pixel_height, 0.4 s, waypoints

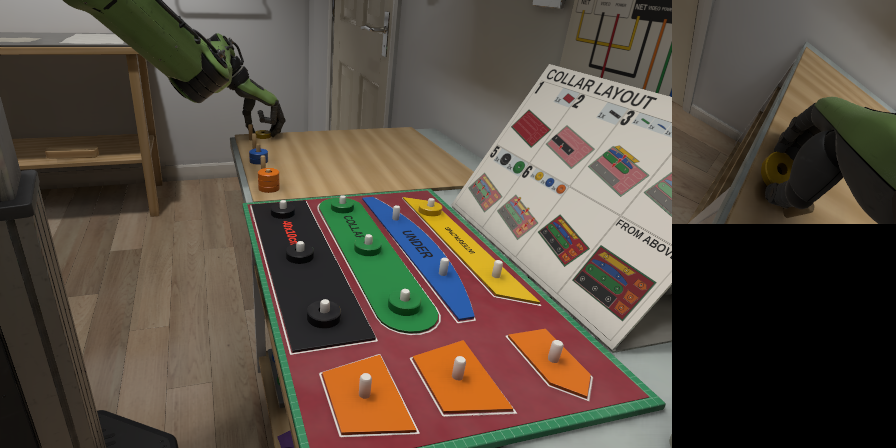R -176 373 1250, 0 100 0, 97 0 23, 35, tips 15 21 125, 24 70 126, 7 71 125, -10 40 65. Base. Camera 397, 2 45 89, 100 -3 0

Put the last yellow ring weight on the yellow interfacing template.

R262114065499512500484t501511498i499493498m500494498r500500496
